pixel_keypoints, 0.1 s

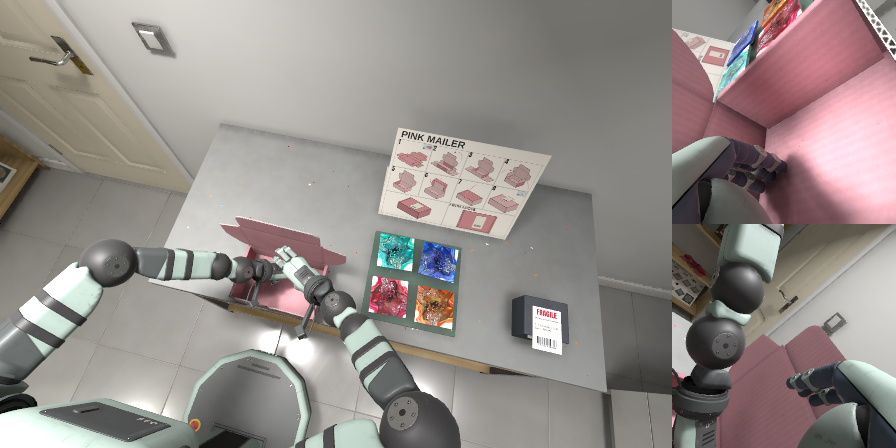R -111 122 810, -27 14 95, -61 -79 -6, 81, tips 11 -18 99, 18 94 102, 3 98 101, -11 98 98. L -147 169 1021, 2 38 93, -96 28 -9, 81, tips 12 8 103, 17 -84 105, 3 -89 105, -11 -85 102. Base. Camera 1819, 0 -39 -92

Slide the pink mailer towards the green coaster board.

R471569473467595472447545472t500489492i500513490m500510492r500510493 L455567503445588502473575503t502494501i500500500m500491500r500500500 B500500500
